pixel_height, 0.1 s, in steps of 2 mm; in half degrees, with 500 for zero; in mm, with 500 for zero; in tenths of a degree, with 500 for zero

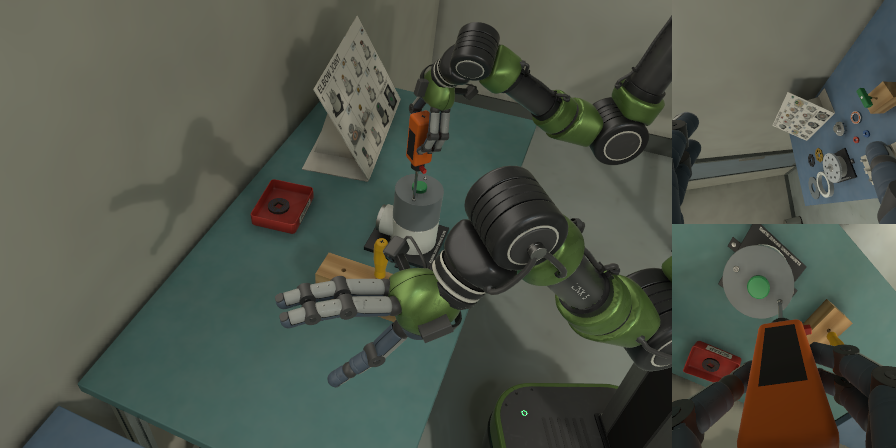R 173 732 995, -19 98 -10, 33 -3 -94, 35, tips 0 -26 144, 12 26 146, -12 27 146. L -17 526 360, -92 32 -23, 31 95 8, 126, tips 0 75 145, 12 -74 147, -12 -74 147. Base. Camera 1888, 0 70 72, 100 0 0

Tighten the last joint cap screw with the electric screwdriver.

R420142574500501499485t500536482i500469487m500468487 L317344681500500500500 B500500500
